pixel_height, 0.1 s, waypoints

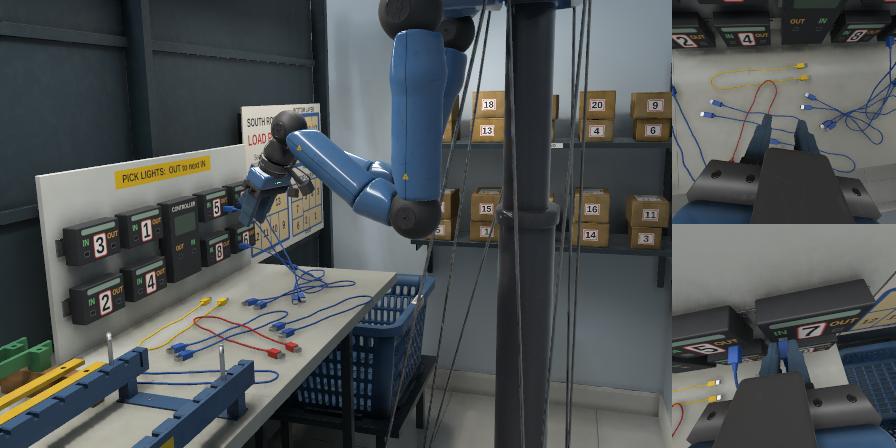R -261 272 1825, -69 68 25, 33 0 94, 15. L -189 250 1416, -41 87 28, 57 0 82, 34. Base. Camera 495, 0 19 98, 100 3 0

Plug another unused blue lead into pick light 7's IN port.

R240200221501500502485 L251217244500499499500 B500500500
